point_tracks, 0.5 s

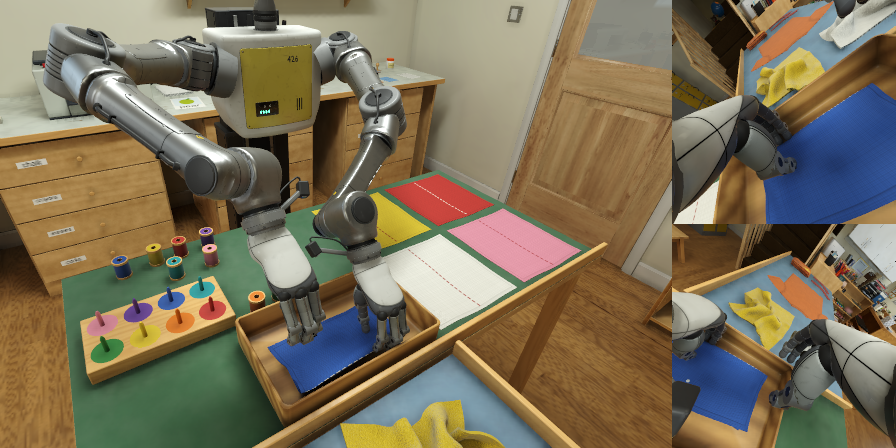R -62 146 606, -3 84 55, 54 48 -70, 56, tips 13 15 134, 25 86 135, 6 87 135, -11 87 131. L 70 210 724, -2 85 52, -54 -45 71, 30, tips 15 -28 134, 25 -74 136, 6 -74 135, -11 -74 132. Base. Camera 1360, 4 -84 -55
0: (293.9, 255.0, 0.541)
1: (285.0, 300.4, 0.632)
2: (307.4, 331.4, 0.580)
3: (0.013, 0.015, 0.134)
4: (0.025, 0.086, 0.135)
5: (0.006, 0.087, 0.135)
6: (-0.011, 0.087, 0.131)
10: (376.8, 285.1, 0.662)
11: (364.0, 325.6, 0.742)
12: (380.1, 342.8, 0.707)
13: (0.015, -0.028, 0.134)
14: (0.025, -0.074, 0.136)
15: (0.006, -0.074, 0.135)
16: (-0.011, -0.074, 0.132)
base: (0.000, 0.000, 0.000)

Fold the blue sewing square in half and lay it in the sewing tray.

0: (294.2, 255.7, 0.540)
1: (285.2, 300.9, 0.632)
2: (307.6, 332.0, 0.579)
3: (0.012, 0.015, 0.134)
10: (376.4, 285.7, 0.664)
11: (363.0, 324.8, 0.746)
12: (378.8, 342.5, 0.710)
15: (0.006, -0.075, 0.136)
